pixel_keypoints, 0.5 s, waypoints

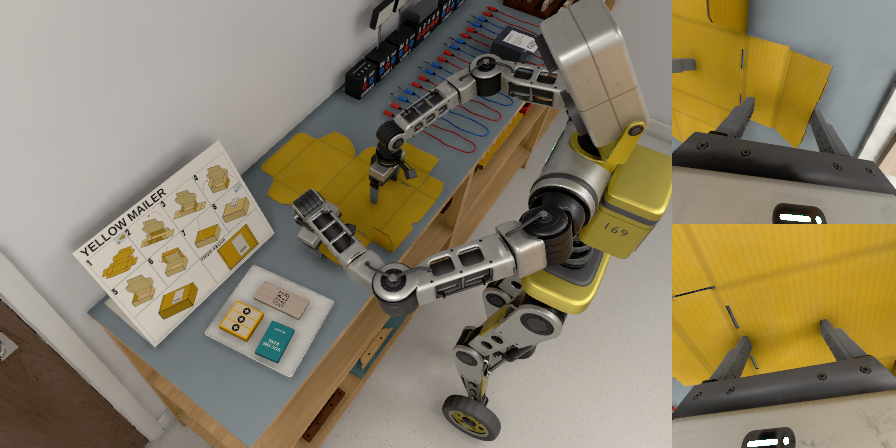R 138 -103 1533, -1 59 81, -59 65 -48, 96. L -22 38 1371, 18 37 91, -57 79 -21, 78. Base. Camera 1184, 0 -60 -80

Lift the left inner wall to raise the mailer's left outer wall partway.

R552409509559433509537472506 L480487489486527498504482486 B500500500
